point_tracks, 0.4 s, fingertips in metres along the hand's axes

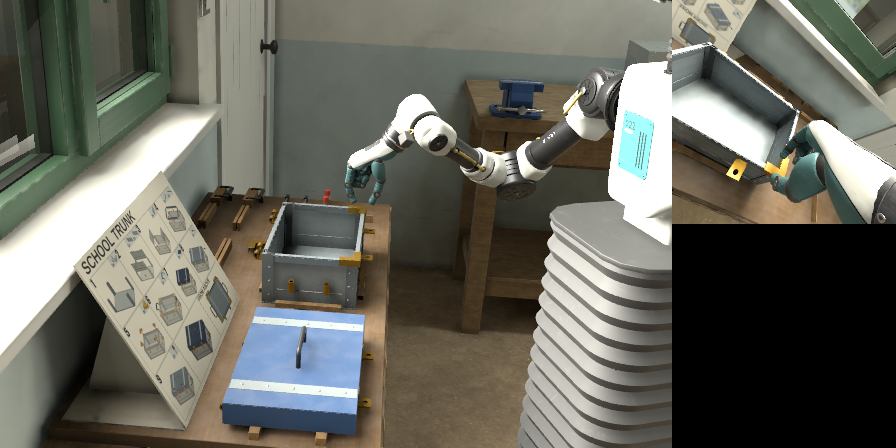R 61 -58 1726, -5 92 39, -99 -9 10, 14, tips 15 27 124, 15 67 125, 7 44 74, -10 40 66, -22 39 59. Base. Camera 765, 4 -92 -38
0: (365.5, 145.7, 1.679)
1: (369.7, 197.9, 1.724)
2: (354.7, 196.6, 1.727)
3 thumb: (0.015, 0.027, 0.124)
4 index: (0.015, 0.067, 0.125)
5 middle: (0.007, 0.044, 0.074)
6 ring: (-0.010, 0.040, 0.066)
7 little: (-0.022, 0.039, 0.059)
base: (0.000, 0.000, 0.000)

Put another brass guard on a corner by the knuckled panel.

0: (356.8, 146.3, 1.650)
1: (364.2, 197.5, 1.703)
2: (348.8, 198.4, 1.699)
6 ring: (-0.010, 0.041, 0.066)
